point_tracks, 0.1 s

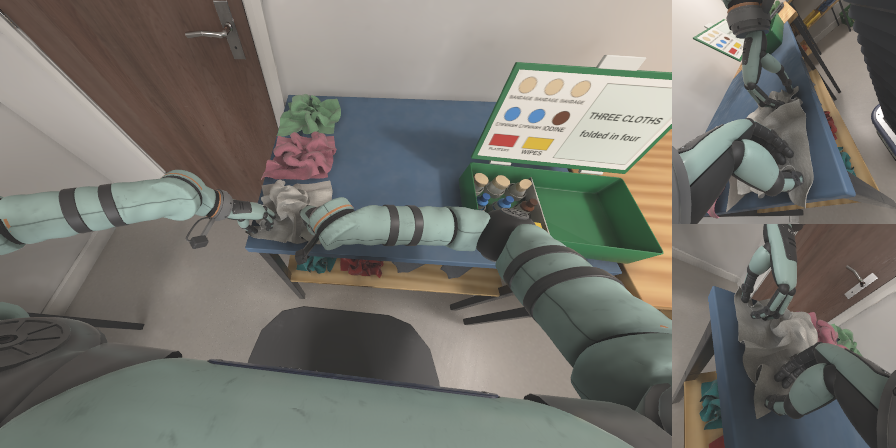R -57 17 567, 2 48 88, -52 -75 42, 20, tips 13 23 105, 18 55 106, 3 56 106. L -191 10 574, -1 47 88, -93 32 -17, 19, tips 13 -22 104, 18 -54 105, 4 -55 105. Base. Head 6 54. Camera 1342, -1 -47 -88
0: (306.4, 203.7, 0.462)
1: (316.4, 236.0, 0.559)
2: (308.9, 223.9, 0.575)
3: (0.013, 0.023, 0.105)
4: (0.018, 0.055, 0.106)
5: (0.003, 0.056, 0.106)
10: (244.0, 200.9, 0.468)
11: (252.9, 229.5, 0.570)
12: (268.1, 224.6, 0.577)
13: (0.013, -0.022, 0.104)
14: (0.018, -0.054, 0.105)
15: (0.004, -0.055, 0.105)
base: (0.000, 0.000, 0.000)
head: (0.101, 0.949)

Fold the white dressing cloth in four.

0: (306.5, 204.5, 0.464)
1: (314.8, 233.8, 0.565)
2: (310.9, 227.5, 0.574)
3: (0.014, 0.039, 0.100)
4: (0.017, 0.044, 0.102)
5: (0.004, 0.051, 0.104)
10: (244.9, 201.6, 0.471)
11: (257.2, 228.9, 0.575)
12: (264.9, 226.4, 0.578)
13: (0.015, -0.045, 0.096)
14: (0.017, -0.041, 0.101)
15: (0.004, -0.049, 0.102)
